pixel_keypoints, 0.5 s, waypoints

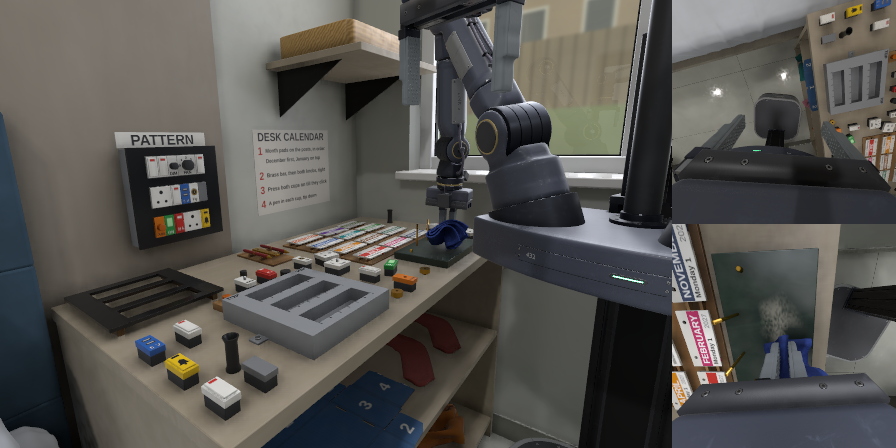R 302 22 1011, 2 96 27, 82 14 -56, 11. L 123 -146 397, 3 98 21, -54 -16 82, 110. Base. Camera 1093, -3 -98 -21

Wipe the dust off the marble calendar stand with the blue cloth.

R613448501605512494613514498 L617123499570307500668281500 B500500500
